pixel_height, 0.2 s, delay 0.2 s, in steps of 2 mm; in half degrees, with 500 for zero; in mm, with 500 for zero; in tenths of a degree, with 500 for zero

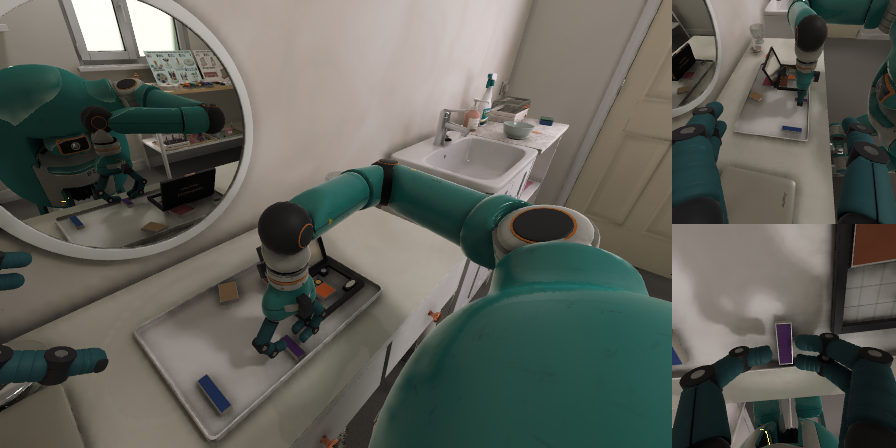R -58 462 356, 0 100 0, 71 0 70, 22, tips 0 -20 129, 12 19 130, -12 18 130. L -240 211 187, 44 54 72, 82 8 -57, 126, tips 0 75 145, 12 -74 147, -12 -74 147. Base. Camera 1266, 2 52 85, 100 -4 0

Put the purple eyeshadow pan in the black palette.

R291343399500500500501i500501500m500500500
